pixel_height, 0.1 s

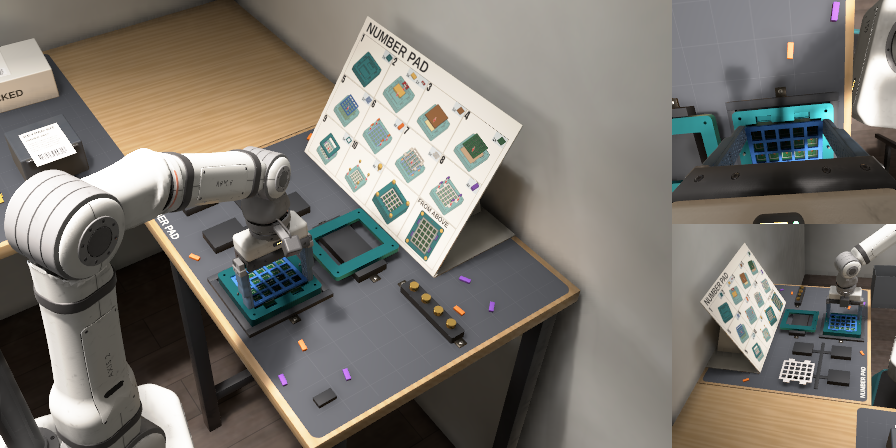R -94 949 853, 7 99 -11, -84 0 -55, 102. Camera 985, 0 69 73, 100 0 0

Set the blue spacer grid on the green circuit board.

R277285036500500500508
